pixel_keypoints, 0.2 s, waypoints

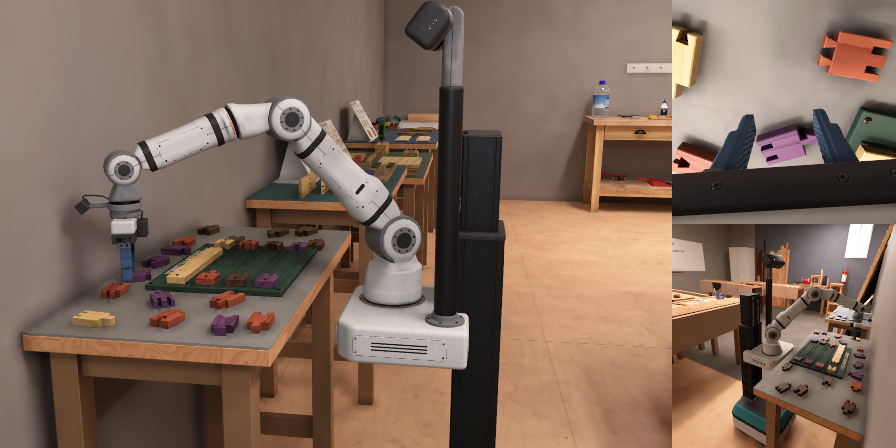R -446 101 1592, 0 98 21, -15 -21 97, 54. Base. Camera 505, 0 -98 -21

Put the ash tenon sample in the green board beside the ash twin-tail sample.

R258509435252604435272588437
